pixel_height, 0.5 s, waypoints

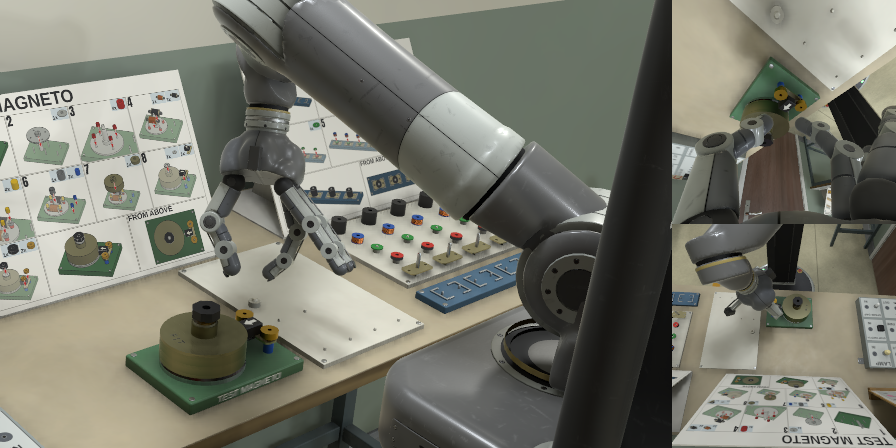R -38 660 1345, -1 92 -39, 99 -6 -16, 29, tips 0 -27 176, 30 124 158, 0 25 178, -30 122 159. Camera 778, 5 40 91, 99 -11 0

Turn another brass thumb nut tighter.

R272218174540498499501t500500500i500500500m500499500r500503497
